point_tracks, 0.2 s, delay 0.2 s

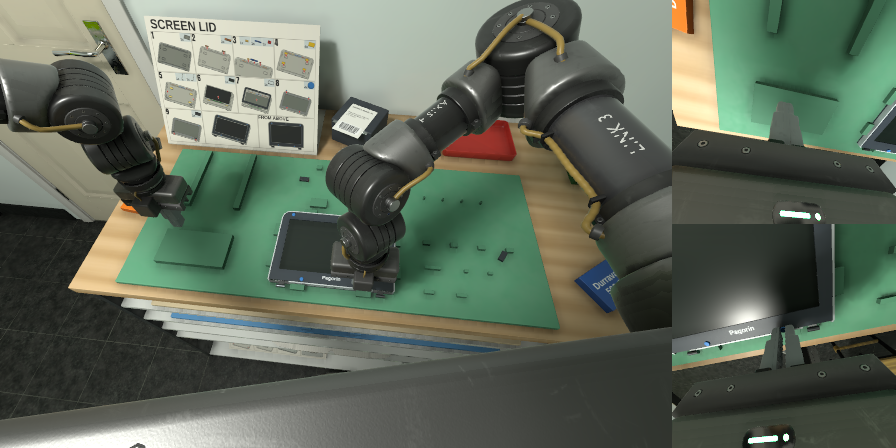R 48 116 617, 0 53 85, 99 9 -6, 6. L -329 -8 651, 0 53 85, 99 9 -6, 0. Base. Head -7 58. Camera 630, 0 -53 -85
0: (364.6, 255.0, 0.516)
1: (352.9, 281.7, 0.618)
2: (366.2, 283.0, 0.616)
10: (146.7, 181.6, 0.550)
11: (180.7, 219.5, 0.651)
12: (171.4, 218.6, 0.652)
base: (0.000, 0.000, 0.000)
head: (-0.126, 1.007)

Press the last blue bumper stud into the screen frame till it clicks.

0: (365.2, 255.5, 0.517)
1: (354.9, 282.1, 0.620)
2: (365.1, 283.1, 0.619)
10: (146.8, 181.6, 0.550)
11: (180.8, 219.5, 0.651)
12: (171.4, 218.6, 0.652)
head: (-0.123, 1.007)
